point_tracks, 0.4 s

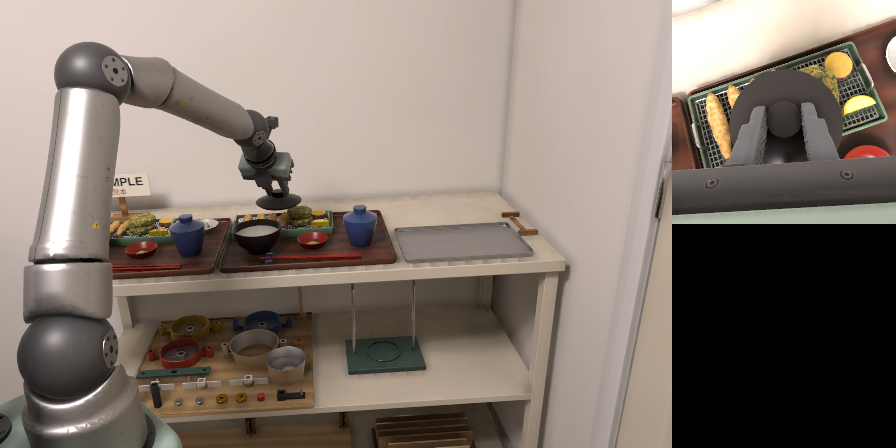R -139 -80 1288, 17 50 85, 98 4 -22, 30. Base. Camera 1333, -4 -93 -37
0: (262.4, 158.8, 1.186)
1: (266.6, 188.8, 1.293)
2: (286.5, 189.5, 1.283)
base: (0.000, 0.000, 0.000)

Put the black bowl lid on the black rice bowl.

0: (239.8, 173.7, 1.111)
1: (246.6, 204.6, 1.218)
2: (266.8, 205.4, 1.207)
